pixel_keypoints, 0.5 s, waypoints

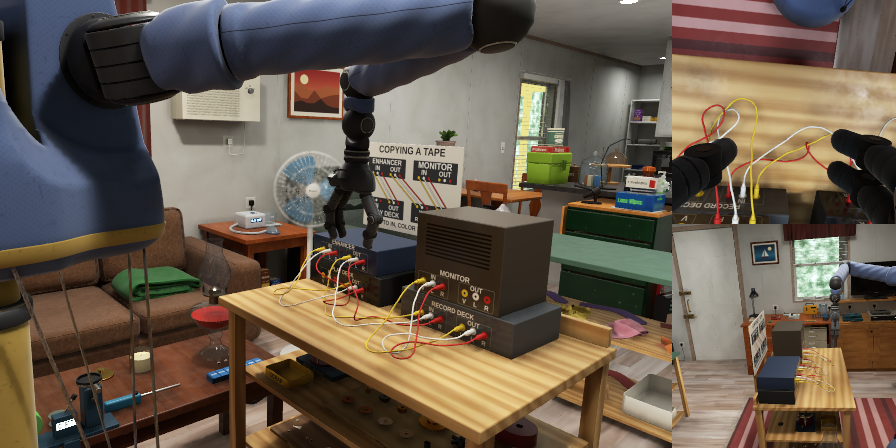R 39 26 1261, -5 97 25, -67 -22 71, 80, tips 0 -52 177, 15 50 178, -15 50 178. Base. Camera 1319, 3 -98 -18

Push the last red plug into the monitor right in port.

R506433504517512498491503496t500500500i500500500m500500500 B500500500
